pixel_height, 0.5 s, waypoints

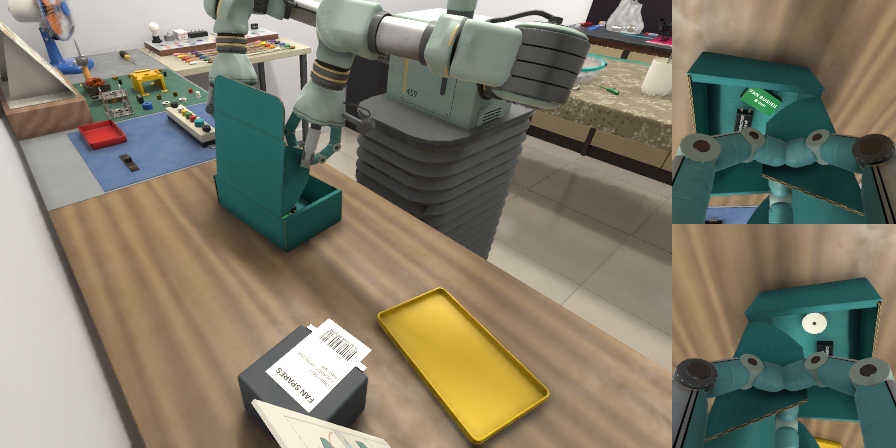R -208 344 795, -2 96 -27, 99 5 9, 0, tips 0 -6 131, 6 2 131, -9 8 133. L -51 344 645, -27 96 -3, -4 -5 -100, 0, tips 0 7 131, 6 -1 131, -8 -8 133. Base. Camera 512, 1 60 80, 100 -1 0

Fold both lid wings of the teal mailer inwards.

R248138137484502507509t500513490i481490481m522484477 L314172138492498516510t500486489i480510480m521516479 B500500500
